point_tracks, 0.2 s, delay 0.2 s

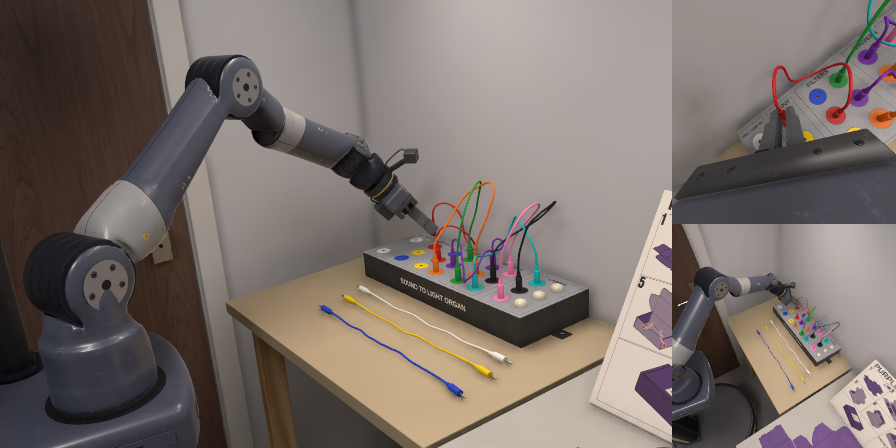R 189 4 1433, 74 61 29, 13 29 -95, 9. Base. Camera 554, -11 -95 -30
0: (386.0, 188.1, 1.398)
1: (427.0, 223.0, 1.446)
2: (430.7, 227.3, 1.419)
base: (0.000, 0.000, 0.000)

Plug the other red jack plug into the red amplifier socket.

0: (386.0, 192.8, 1.400)
1: (428.3, 227.4, 1.444)
2: (430.8, 230.4, 1.425)
